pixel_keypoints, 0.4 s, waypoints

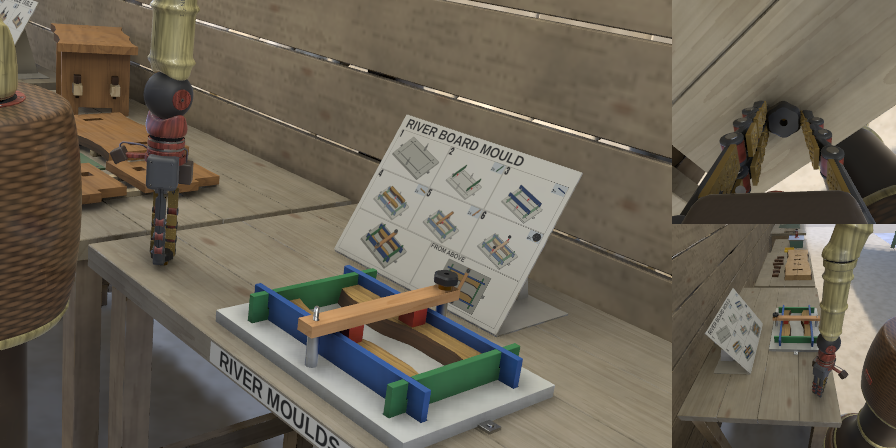R -311 44 1624, -11 94 32, 3 33 -95, 37. Base. Camera 1464, 10 -94 -32

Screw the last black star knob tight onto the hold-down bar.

R343423470339516467340530474 B500500500
